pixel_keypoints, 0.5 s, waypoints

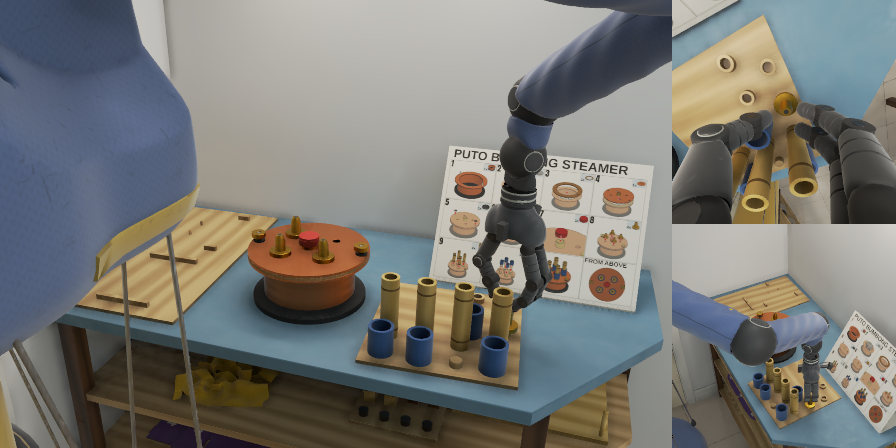R 316 127 1210, 1 92 40, 71 28 -65, 30, tips 0 -27 177, 15 26 178, -15 26 178. Base. Camera 696, 0 -92 -40

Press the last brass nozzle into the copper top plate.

R676527506656606507682622505t500501500i500500500m500500500 B500500500
